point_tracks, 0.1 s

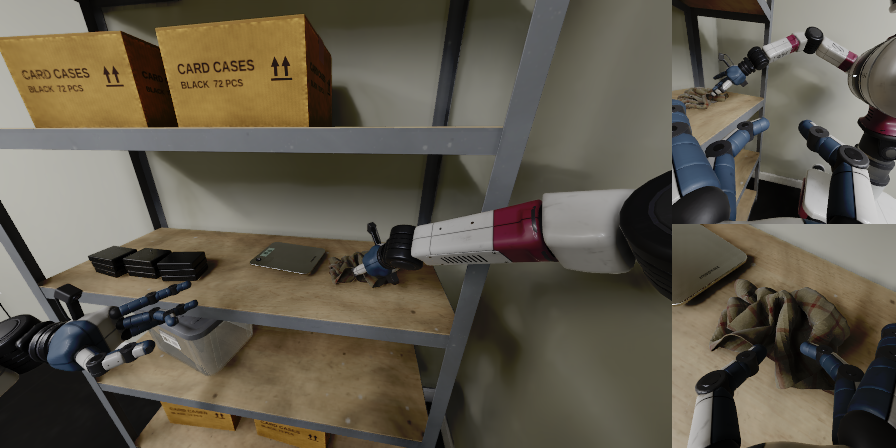R 96 125 653, -18 34 92, 91 -30 28, 38, tips 0 -29 144, 23 102 129, 0 27 147, -23 102 129. L -290 176 361, 99 -9 -4, 0 32 -95, 34, tips 0 26 145, 23 -103 129, 0 -25 147, -23 -103 129. Camera 1362, 0 -93 -38
0: (383.2, 258.0, 0.542)
1: (359.0, 269.6, 0.644)
2: (376.4, 262.4, 0.661)
3: (0.000, -0.029, 0.144)
4: (0.023, 0.102, 0.129)
5: (0.000, 0.027, 0.147)
6: (-0.023, 0.102, 0.129)
10: (84.4, 338.0, 0.366)
11: (141.7, 346.4, 0.336)
12: (167.3, 320.3, 0.387)
13: (0.000, 0.026, 0.145)
14: (0.023, -0.103, 0.129)
15: (0.000, -0.025, 0.147)
16: (-0.023, -0.103, 0.129)

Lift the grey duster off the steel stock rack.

0: (380.3, 259.4, 0.561)
1: (357.2, 270.2, 0.664)
2: (374.3, 263.2, 0.680)
3: (0.000, -0.028, 0.144)
4: (0.023, 0.103, 0.129)
6: (-0.023, 0.103, 0.129)
10: (84.2, 338.1, 0.365)
11: (141.4, 346.6, 0.335)
12: (167.2, 320.2, 0.386)
13: (0.000, 0.027, 0.145)
15: (0.000, -0.025, 0.146)
